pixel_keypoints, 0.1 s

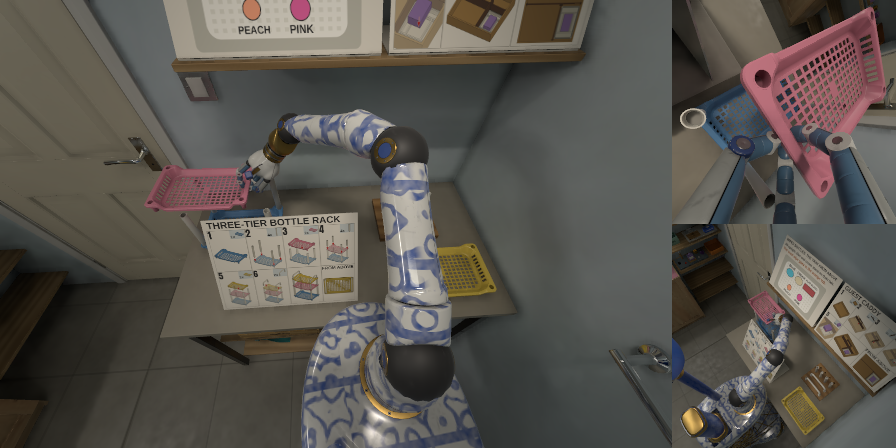R -273 -116 776, -64 50 58, -47 -86 22, 0, tips 0 -3 146, 11 9 145, -4 5 145. Base. Camera 787, 0 -60 -80

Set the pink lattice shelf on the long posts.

R434407502418452498412435505t500523484i475483480m526483476 B500500500
